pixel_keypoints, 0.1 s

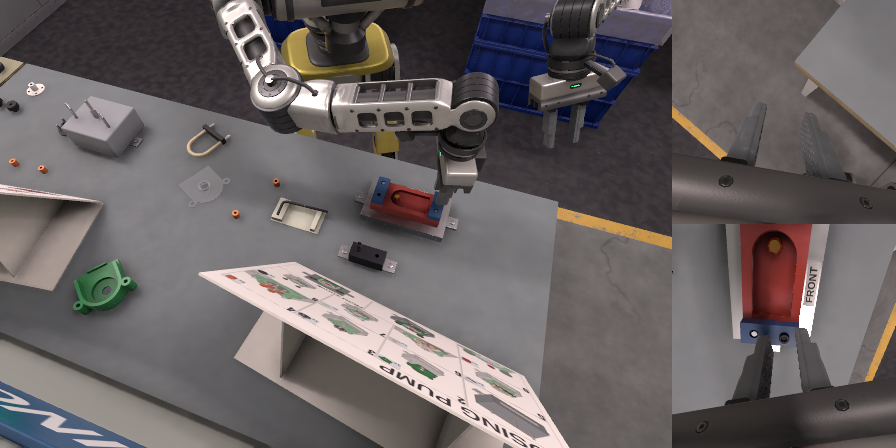R 191 -58 723, 2 51 86, 3 -86 51, 22. L 419 -161 745, 22 77 59, -97 22 8, 34. Base. Camera 673, -2 -50 -86

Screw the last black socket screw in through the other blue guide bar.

R617378473604461477598432478 L730274500 B500500500
